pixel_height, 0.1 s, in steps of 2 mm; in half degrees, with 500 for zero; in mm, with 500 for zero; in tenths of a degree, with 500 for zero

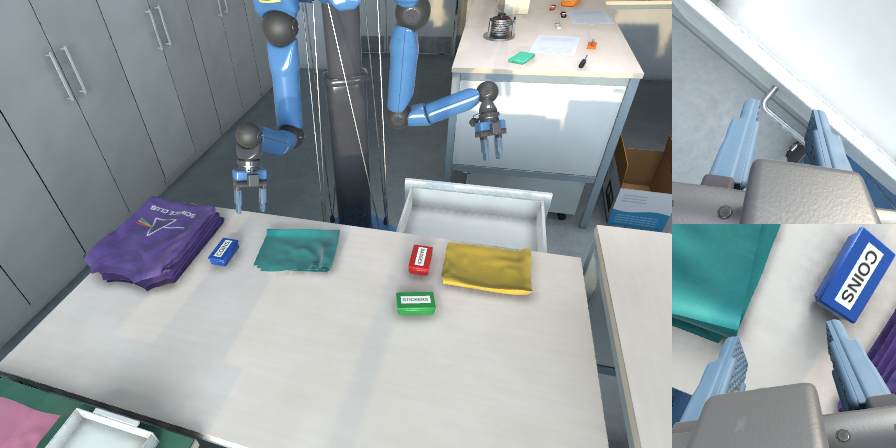R -330 797 1089, -11 92 -37, -88 -26 -39, 64. L 490 843 1368, 6 86 -51, -98 -5 -21, 38. Base. Camera 1713, -5 63 78, 100 8 0

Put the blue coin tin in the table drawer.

R247208458500508497505 L492154441502514491500 B500500500
